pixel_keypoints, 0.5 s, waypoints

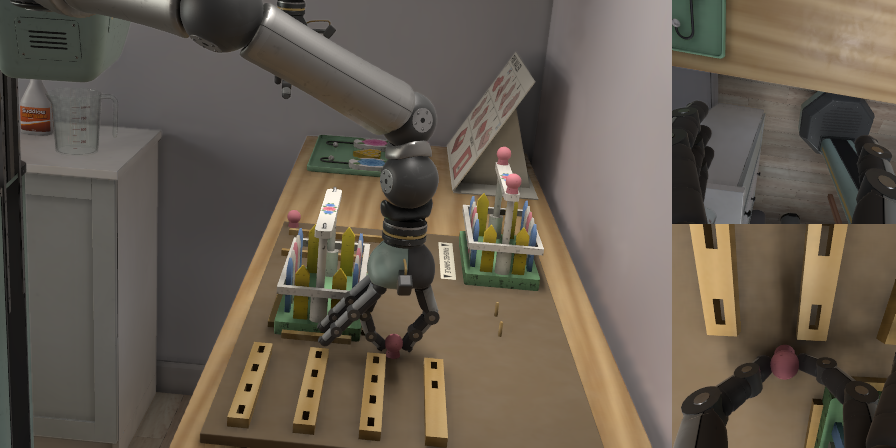R 82 161 1386, -7 95 32, -100 -4 -8, 18, tips 0 -18 144, 23 99 133, 0 18 146, -23 98 133. L -103 -298 2116, -6 94 32, 2 33 -95, 126, tips 0 76 145, 23 -74 147, 0 -74 147, -23 -74 147. Base. Camera 631, 7 -95 -32

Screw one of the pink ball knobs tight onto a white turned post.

R563454482565579483548578483t500520491i500487509m500469485r500489508 L454206500 B500500500
